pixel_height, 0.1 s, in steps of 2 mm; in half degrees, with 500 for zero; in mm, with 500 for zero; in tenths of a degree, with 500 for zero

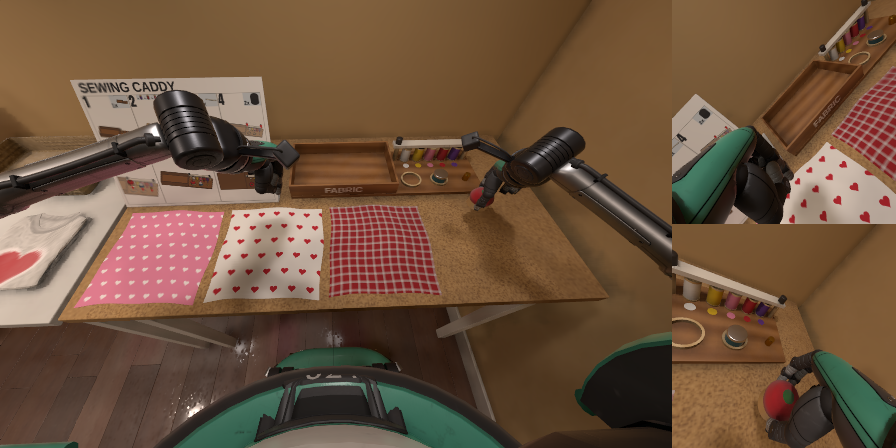R 354 407 359, 0 100 -1, 57 1 82, 43, tips 15 16 124, 24 75 125, 6 74 125, -10 42 56, -22 41 51. L -122 341 321, 0 100 0, -23 0 -97, 0, tips 21 -44 80, 17 -48 125, 6 -44 74, -10 -40 66, -22 -39 60. Base. Camera 1294, 0 82 57, 100 0 0

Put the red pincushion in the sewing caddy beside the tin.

R465188444501494501486t501512498i499494499m500494498r500499501l500500500 L275189476500500500500t500501500i500500500m500500500r500500500l500501500 B500500500
